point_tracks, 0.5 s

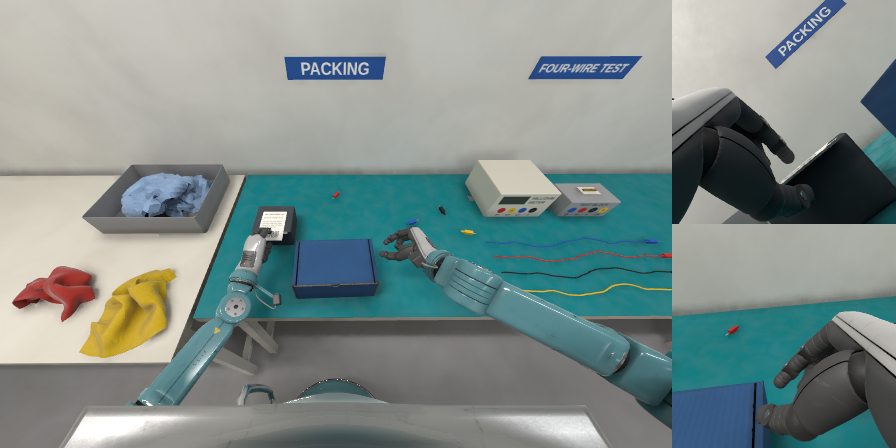R 127 59 565, -65 23 73, 38 -73 57, 11, tips 15 28 124, 15 65 126, 6 44 75. L -198 42 660, 7 -27 96, -4 96 27, 15, tips 16 -24 124, 16 -65 125, 6 -44 73. Base. Head 0 50. Camera 615, 0 -64 -77
0: (430.9, 238.0, 0.478)
1: (383.7, 251.4, 0.557)
2: (386.9, 241.6, 0.574)
3: (0.015, 0.028, 0.124)
4: (0.015, 0.065, 0.126)
5: (0.006, 0.044, 0.075)
10: (250.4, 253.3, 0.544)
11: (268.1, 242.7, 0.664)
12: (267.7, 231.5, 0.655)
13: (0.016, -0.024, 0.124)
14: (0.016, -0.065, 0.125)
15: (0.006, -0.044, 0.073)
base: (0.000, 0.000, 0.000)
head: (-0.001, 0.880)

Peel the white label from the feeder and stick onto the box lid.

0: (431.0, 238.1, 0.478)
1: (383.8, 251.2, 0.557)
2: (386.8, 241.9, 0.574)
3: (0.015, 0.029, 0.124)
4: (0.015, 0.064, 0.126)
10: (250.0, 253.3, 0.545)
11: (267.8, 241.1, 0.663)
12: (267.5, 233.1, 0.657)
13: (0.016, -0.032, 0.125)
14: (0.016, -0.061, 0.126)
15: (0.006, -0.044, 0.074)
